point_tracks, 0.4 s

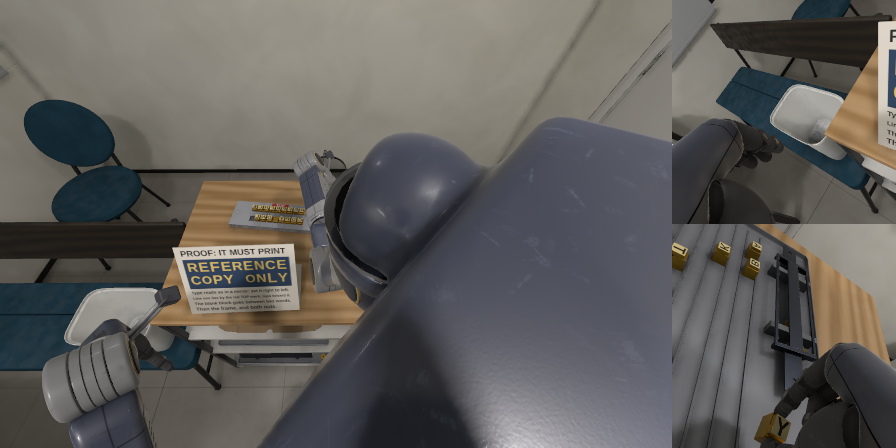R 41 -21 884, -1 58 82, 97 20 -13, 9, tips 15 28 125, 15 62 125, 7 44 68, -10 41 61, -21 40 55. L -353 230 502, 0 59 81, 88 38 -28, 96, tips 15 12 123, 21 -106 124, 4 -106 125, -13 -107 122, -28 -104 102. Base. Head -62 54. Camera 771, 0 -59 -81
0: (349.7, 191.5, 0.786)
1: (343.3, 215.5, 0.886)
2: (352.2, 217.3, 0.882)
3: (0.015, 0.028, 0.125)
4: (0.015, 0.062, 0.125)
5: (0.007, 0.044, 0.068)
6: (-0.010, 0.041, 0.061)
7: (-0.021, 0.040, 0.055)
10: (97.0, 330.4, 0.405)
11: (165.5, 364.4, 0.486)
12: (122.0, 332.5, 0.518)
13: (0.015, 0.012, 0.123)
14: (0.021, -0.106, 0.124)
15: (0.004, -0.106, 0.125)
16: (-0.013, -0.107, 0.122)
17: (-0.028, -0.104, 0.102)
base: (0.000, 0.000, 0.000)
head: (-1.083, 0.943)

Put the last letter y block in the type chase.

0: (322.9, 188.2, 0.780)
1: (318.7, 212.6, 0.879)
2: (324.8, 212.1, 0.882)
3: (0.015, 0.034, 0.124)
4: (0.016, 0.056, 0.124)
10: (96.9, 330.4, 0.405)
11: (165.5, 364.4, 0.486)
12: (122.0, 332.6, 0.518)
head: (-1.081, 0.942)
